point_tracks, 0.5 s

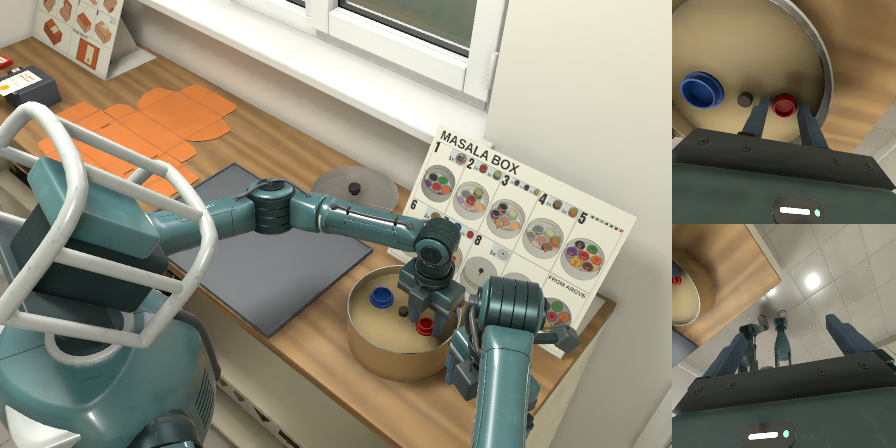R 184 240 830, 0 73 69, 43 62 -65, 110. L 165 180 1192, 0 73 69, 74 46 -50, 40. Base. Camera 1035, 0 -73 -69
0: (495.0, 355.8, 0.748)
1: (451.2, 371.7, 0.873)
2: (510.2, 454.3, 0.788)
10: (431.5, 277.3, 1.110)
11: (438.6, 330.2, 1.177)
12: (412.1, 312.5, 1.207)
base: (0.000, 0.000, 0.000)

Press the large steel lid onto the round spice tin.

0: (495.0, 355.8, 0.748)
1: (451.2, 371.7, 0.873)
2: (510.2, 454.2, 0.788)
10: (424.6, 236.9, 1.095)
11: (434.1, 291.1, 1.165)
12: (407.5, 274.2, 1.195)
